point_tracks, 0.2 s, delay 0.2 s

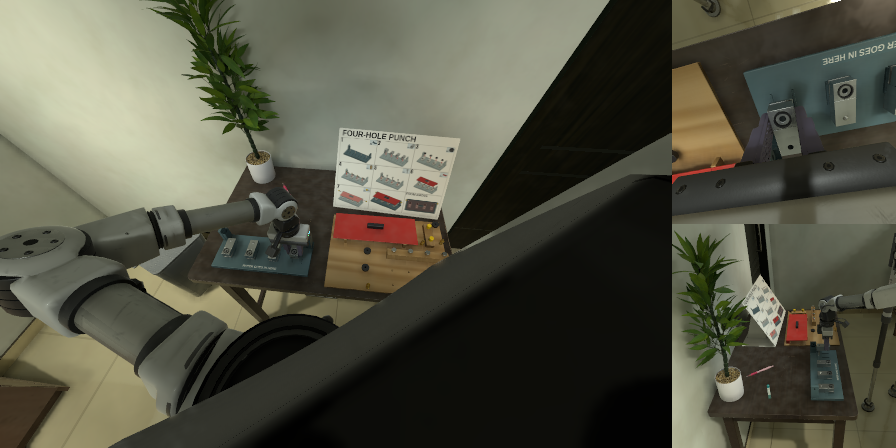R -132 86 720, 0 60 80, -99 -9 7, 28. Camera 702, 0 -60 -80
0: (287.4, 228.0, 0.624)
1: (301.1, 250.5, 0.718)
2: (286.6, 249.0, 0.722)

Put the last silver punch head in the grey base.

0: (288.1, 229.9, 0.632)
1: (300.3, 251.7, 0.727)
2: (288.5, 250.6, 0.730)
